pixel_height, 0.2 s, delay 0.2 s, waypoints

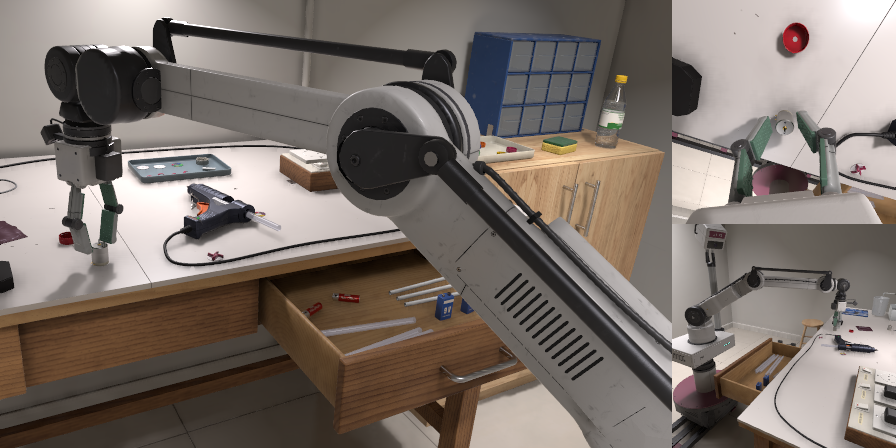R -334 399 865, 0 100 0, 45 0 89, 35. Camera 559, 3 37 93, 100 -7 0

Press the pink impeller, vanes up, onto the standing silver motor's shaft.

R116220190500512500499
